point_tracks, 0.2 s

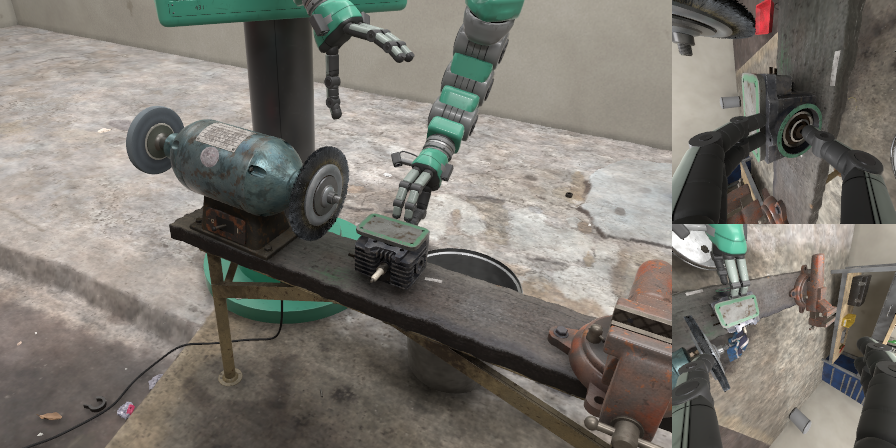R 51 -221 894, 46 88 -7, 59 -36 -72, 126, tips 0 -85 140, 12 84 141, -12 84 140. L 133 -8 1044, -43 85 -30, 29 45 85, 39, tips 0 29 145, 12 -27 147, -12 -27 146. Camera 1059, 0 -85 -53
0: (332.6, 21.5, 0.902)
1: (339.8, 108.9, 0.947)
2: (397.5, 59.4, 0.842)
3: (0.000, -0.085, 0.140)
4: (0.012, 0.084, 0.141)
5: (-0.012, 0.084, 0.140)
10: (429.8, 166.1, 1.080)
11: (408.6, 225.5, 1.069)
12: (402.9, 211.2, 1.019)
13: (0.000, 0.029, 0.145)
14: (0.012, -0.027, 0.147)
15: (-0.012, -0.027, 0.146)

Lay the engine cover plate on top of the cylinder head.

0: (332.6, 21.5, 0.902)
1: (339.9, 108.8, 0.946)
2: (397.4, 59.5, 0.842)
10: (435.1, 156.9, 1.091)
11: (415.3, 218.5, 1.090)
12: (407.8, 197.9, 1.019)
13: (0.000, 0.041, 0.145)
14: (0.012, -0.040, 0.146)
15: (-0.012, -0.041, 0.146)
